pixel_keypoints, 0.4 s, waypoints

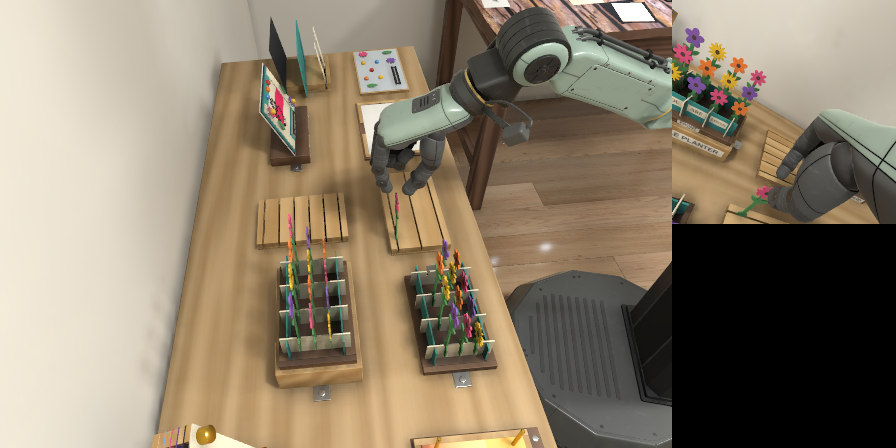R 96 -62 722, -6 66 75, -99 -14 4, 3, tips 20 40 149, 21 73 151, 8 52 89, -14 49 80. Base. Camera 658, -6 -66 -75

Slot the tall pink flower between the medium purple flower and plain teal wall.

R574361522566454520554451520t500500500i500498500m500500500r500500500 B500500500
